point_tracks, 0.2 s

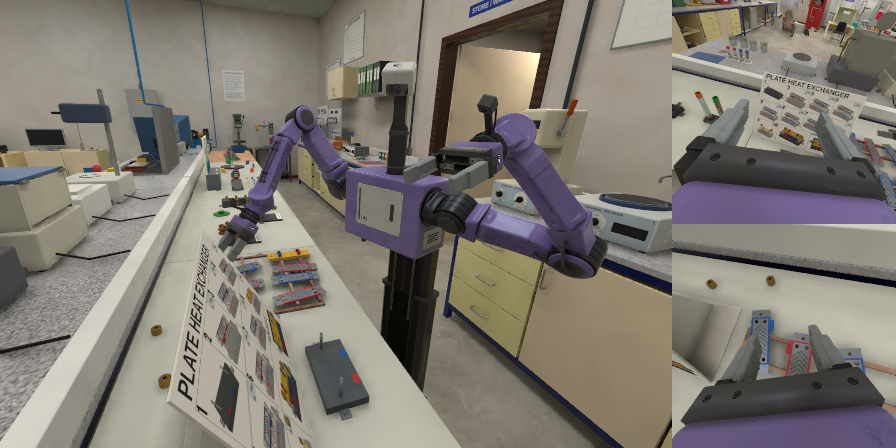R -350 92 963, -50 84 -21, -70 -24 67, 67. L 162 -76 515, -83 43 -35, -49 -26 83, 94. Base. Camera 1505, 2 -94 -33
0: (245.8, 220.4, 0.988)
1: (231.0, 256.5, 0.934)
2: (218.7, 248.0, 0.992)
10: (477.6, 153.7, 0.557)
11: (407.6, 174.4, 0.562)
12: (458.4, 183.5, 0.467)
base: (0.000, 0.000, 0.000)

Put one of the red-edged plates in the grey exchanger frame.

0: (250.3, 227.3, 1.000)
1: (232.9, 263.1, 0.958)
2: (226.4, 253.0, 1.028)
10: (477.7, 153.6, 0.557)
11: (407.5, 174.3, 0.562)
12: (458.4, 183.4, 0.467)
